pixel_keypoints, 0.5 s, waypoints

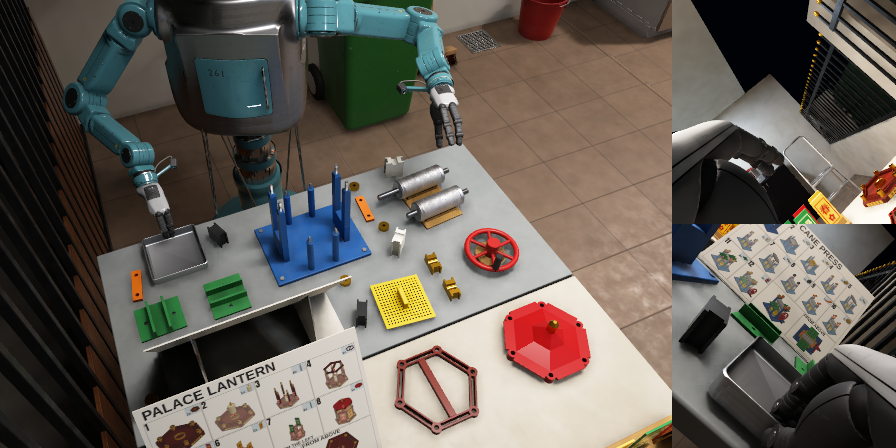R -448 23 1584, 14 85 52, 37 44 -82, 0, tips 16 41 123, 21 51 125, 5 52 125. L 256 -191 1370, 11 99 9, -10 -8 99, 96, tips 15 12 123, 21 -106 124, 4 -106 125. Base. Camera 1246, 0 -65 -76

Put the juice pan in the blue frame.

R316429469t506537477i497472483m500486491 L604298500
